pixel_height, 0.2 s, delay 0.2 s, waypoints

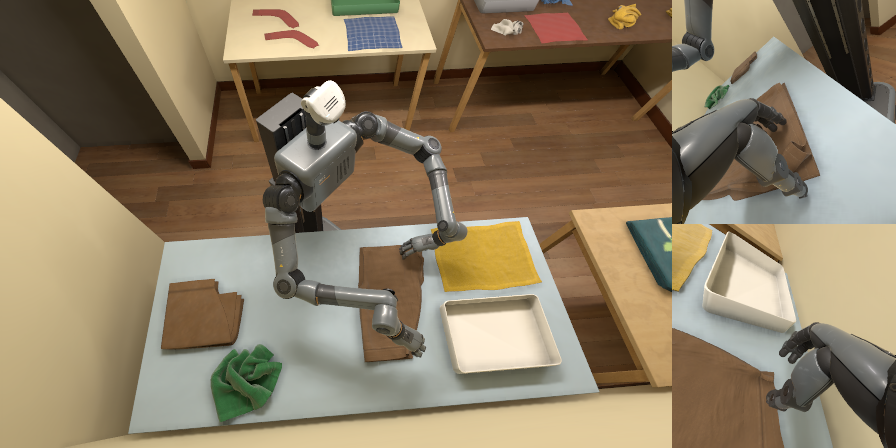R 249 1202 171, 0 100 0, 91 0 -42, 56, tips 17 10 123, 27 83 124, 6 83 125, -16 83 121. L 340 1300 561, -9 100 -1, 99 9 14, 93, tips 16 8 123, 29 -101 125, 6 -102 125, -17 -101 121. Base. Camera 1329, 0 88 47, 100 0 0

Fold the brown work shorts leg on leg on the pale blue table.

R406338127500500500501t500500500i500500500m500500500r500500500 L413248030500500501499t500500500i500500500m500501499r500500500 B500500500
